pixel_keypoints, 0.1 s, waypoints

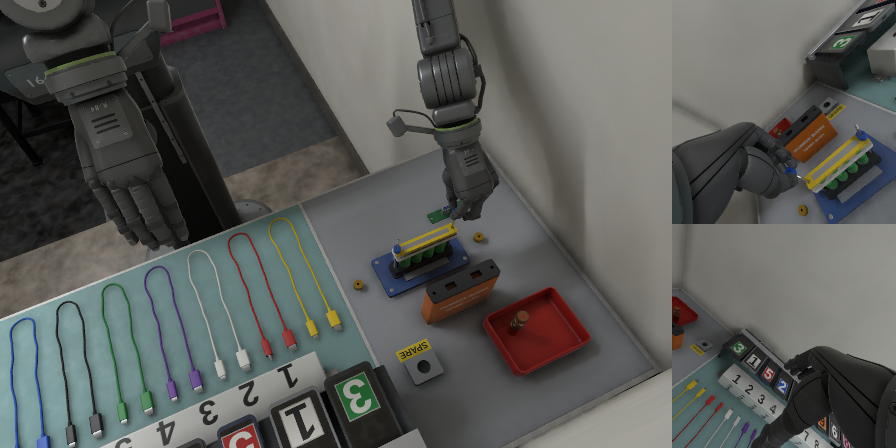R -175 -29 493, 6 52 85, 39 77 -50, 81, tips 13 -10 103, 18 89 104, 3 90 105, -11 90 102, -24 88 86. L 186 -23 740, 7 51 85, -40 -77 50, 3, tips 12 -30 104, 20 -45 106, 5 -46 105, -9 -35 47, -18 -35 43. Base. Camera 774, -6 -52 -85

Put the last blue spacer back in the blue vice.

R276332500 L631410512615474509621488512t502490496i499506498m500505498r501501501l501501500 B500500500
